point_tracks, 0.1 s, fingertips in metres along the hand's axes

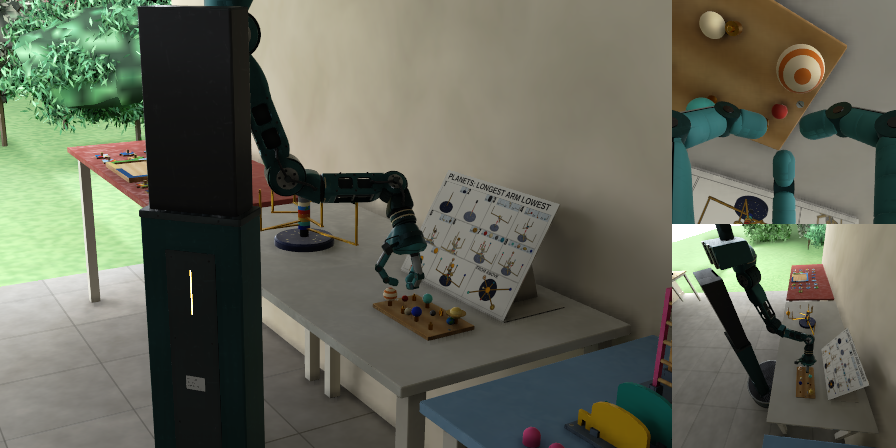R 166 151 2073, -1 96 28, -46 -25 85, 29, tips 0 -24 137, 19 11 137, -20 11 136. Base. Camera 769, 0 -96 -28
0: (405.0, 238.0, 2.039)
1: (408.7, 288.4, 2.052)
2: (398.1, 282.0, 2.094)
3 thumb: (0.000, -0.024, 0.137)
4 index: (0.019, 0.011, 0.137)
5 middle: (-0.020, 0.011, 0.136)
base: (0.000, 0.000, 0.000)

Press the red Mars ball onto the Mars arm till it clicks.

0: (401.1, 236.1, 2.058)
1: (407.2, 287.2, 2.062)
2: (393.0, 279.0, 2.118)
3 thumb: (0.000, -0.032, 0.137)
4 index: (0.027, 0.015, 0.137)
5 middle: (-0.027, 0.015, 0.136)
